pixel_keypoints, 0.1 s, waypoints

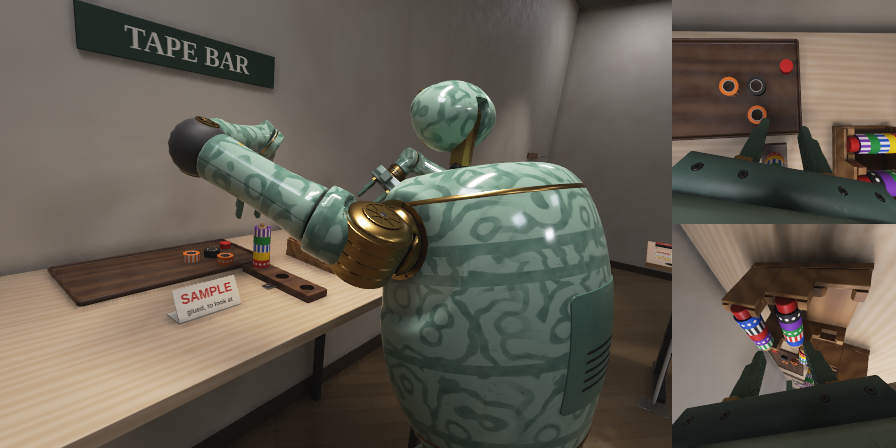R 107 -87 1264, -76 65 -5, 62 68 -39, 52. L -233 -30 961, -30 81 49, 82 -4 57, 41. Base. Camera 345, 8 -97 -22

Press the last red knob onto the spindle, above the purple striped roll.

R555428500 L400438545412493541389492565 B500501500
